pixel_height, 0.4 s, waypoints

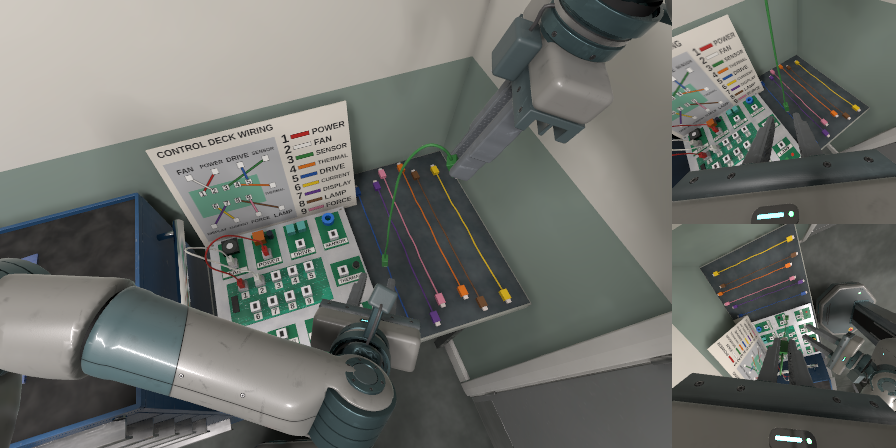R 137 331 269, -26 97 5, -20 0 -98, 15. L 39 547 192, 17 70 70, 97 0 -24, 35. Base. Camera 805, -4 87 49, 100 5 0

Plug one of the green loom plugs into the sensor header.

R474167474500500500486 L377282227 B500500500
